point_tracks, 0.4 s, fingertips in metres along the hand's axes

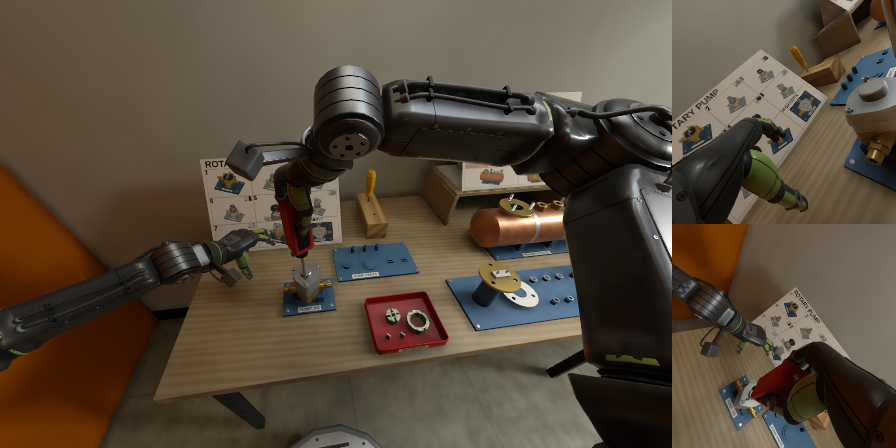R -69 -7 401, -2 75 66, -61 -53 59, 35, tips 20 23 124, 21 73 126, 3 73 126, -13 65 122, -28 85 110. L -210 92 616, 14 52 84, -40 81 -43, 92, tips 15 7 124, 23 -100 126, 6 -100 125, -10 -40 66, -21 -39 60. Base. Head -8 40. Camera 557, 0 -76 -65
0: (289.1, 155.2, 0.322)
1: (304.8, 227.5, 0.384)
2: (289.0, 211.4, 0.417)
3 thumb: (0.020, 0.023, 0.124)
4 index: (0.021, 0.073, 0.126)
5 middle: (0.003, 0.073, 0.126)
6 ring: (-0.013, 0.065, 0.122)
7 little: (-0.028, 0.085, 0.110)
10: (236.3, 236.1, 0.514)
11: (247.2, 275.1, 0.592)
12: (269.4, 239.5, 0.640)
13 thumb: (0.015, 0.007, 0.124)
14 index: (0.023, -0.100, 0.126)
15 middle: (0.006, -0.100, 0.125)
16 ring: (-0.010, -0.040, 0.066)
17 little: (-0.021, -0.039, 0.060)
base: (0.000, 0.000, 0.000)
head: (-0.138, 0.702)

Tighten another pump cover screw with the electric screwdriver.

0: (289.7, 155.6, 0.324)
1: (302.9, 225.5, 0.390)
2: (291.5, 213.9, 0.414)
3 thumb: (0.022, 0.059, 0.110)
4 index: (0.021, 0.049, 0.119)
5 middle: (0.004, 0.059, 0.121)
10: (236.3, 236.2, 0.514)
11: (247.3, 275.1, 0.592)
12: (269.4, 239.5, 0.640)
